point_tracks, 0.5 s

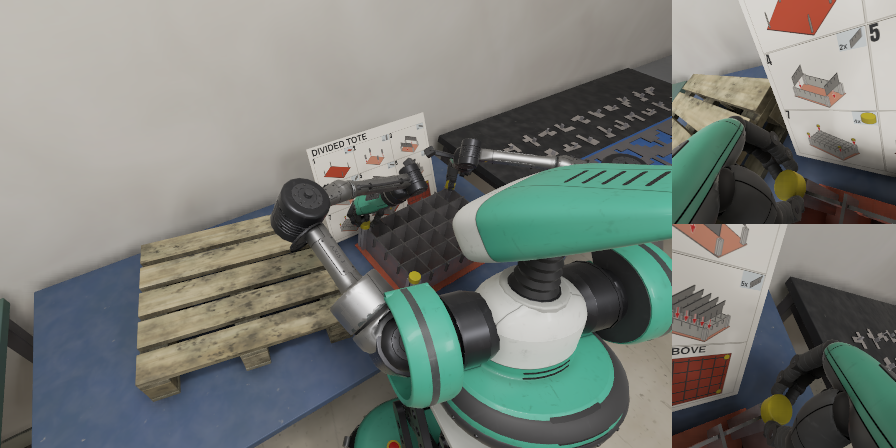R 367 -131 1155, 3 67 74, 27 -72 64, 22, tips 15 27 124, 24 64 125, 6 63 125, -10 43 56, -22 42 51. L 84 -5 1039, -3 69 72, 96 22 -17, 21, tips 16 -27 124, 24 -63 125, 6 -65 125, -10 -43 56, -22 -42 51. Base. Camera 858, -1 -69 -72
0: (458.5, 151.3, 1.065)
1: (449.4, 186.3, 1.141)
2: (450.4, 177.8, 1.168)
3: (0.015, 0.027, 0.124)
4: (0.024, 0.064, 0.125)
5: (0.006, 0.063, 0.125)
6: (-0.010, 0.043, 0.056)
7: (-0.022, 0.042, 0.051)
10: (368.2, 189.8, 0.952)
11: (371.4, 222.9, 1.035)
12: (357.4, 219.7, 1.042)
13: (0.016, -0.027, 0.124)
14: (0.024, -0.063, 0.125)
15: (0.006, -0.065, 0.125)
16: (-0.010, -0.043, 0.056)
17: (-0.022, -0.042, 0.051)
base: (0.000, 0.000, 0.000)

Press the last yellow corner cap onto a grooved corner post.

0: (457.9, 154.2, 1.072)
1: (449.1, 187.2, 1.153)
2: (449.7, 181.8, 1.170)
3: (0.016, 0.047, 0.118)
4: (0.022, 0.055, 0.122)
5: (0.005, 0.052, 0.121)
6: (-0.010, 0.042, 0.056)
7: (-0.021, 0.041, 0.051)
10: (368.2, 189.2, 0.951)
11: (368.8, 221.8, 1.035)
12: (360.0, 219.9, 1.040)
13: (0.018, -0.047, 0.118)
14: (0.021, -0.052, 0.121)
15: (0.006, -0.056, 0.122)
